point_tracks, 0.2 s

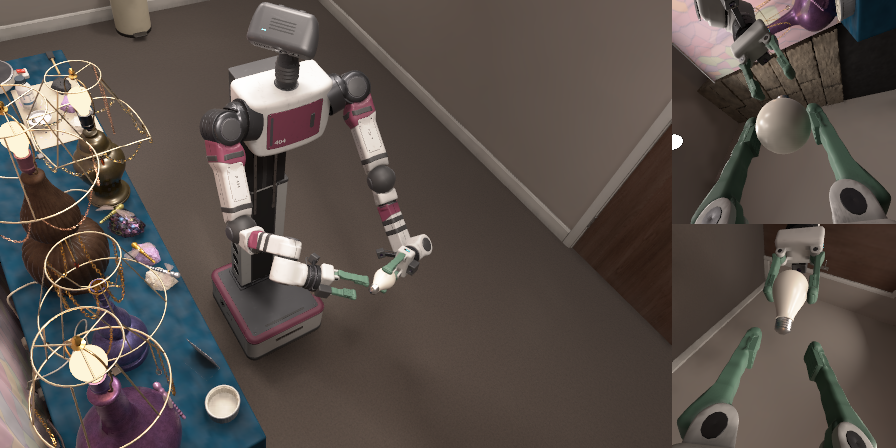R 56 170 1447, 89 24 39, 45 -58 -67, 55. L 140 153 1522, -56 40 -73, -18 80 58, 56. Camera 1460, 12 -61 -78
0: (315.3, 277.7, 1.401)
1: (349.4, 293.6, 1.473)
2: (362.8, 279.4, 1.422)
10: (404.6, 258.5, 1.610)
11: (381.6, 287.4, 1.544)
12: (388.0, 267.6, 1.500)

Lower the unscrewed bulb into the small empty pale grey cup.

0: (315.1, 277.8, 1.401)
1: (349.1, 293.8, 1.473)
2: (362.6, 279.5, 1.422)
10: (404.6, 258.5, 1.609)
11: (381.8, 286.7, 1.542)
12: (387.7, 268.4, 1.502)
